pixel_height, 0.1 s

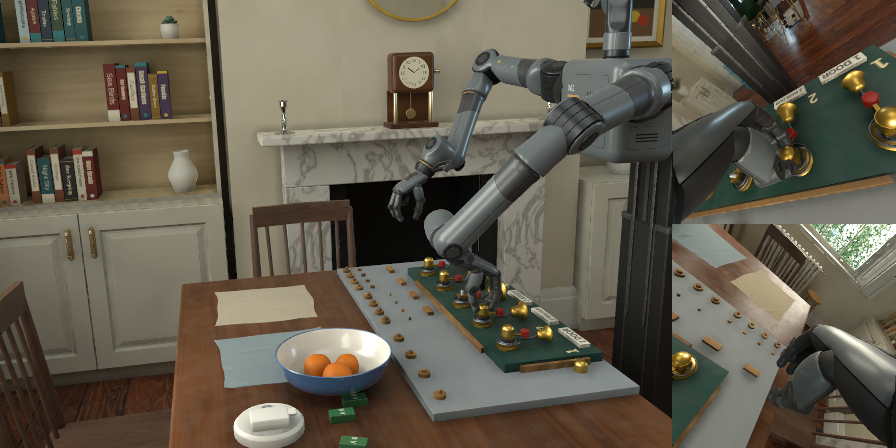R 203 473 1979, 1 100 0, -98 1 -20, 31, tips 17 23 123, 26 71 125, 6 71 124, -13 40 67. L 322 568 1464, 0 100 1, -89 0 -45, 17, tips 15 -29 123, 25 -64 125, 6 -62 124, -14 -42 56. Base. Camera 654, -1 24 97, 100 3 0

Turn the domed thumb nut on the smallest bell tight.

R407215182500500500499t500500500i500500500m500500500r500500500 L482304087499543500486t505475491i499516495m500511495r500500501 B500500500
